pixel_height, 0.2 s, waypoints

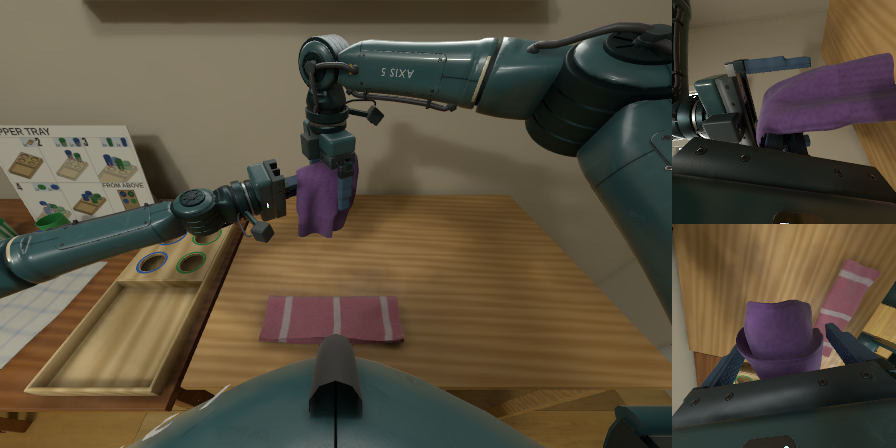R -14 259 387, 0 100 0, 48 0 -88, 110. L -36 234 377, 88 0 48, -16 94 29, 4. Base. Head 0 43. Camera 595, 0 68 73, 100 0 0

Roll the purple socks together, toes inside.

R328186337500500500461 L316178361500500500496 B500500500 E500500
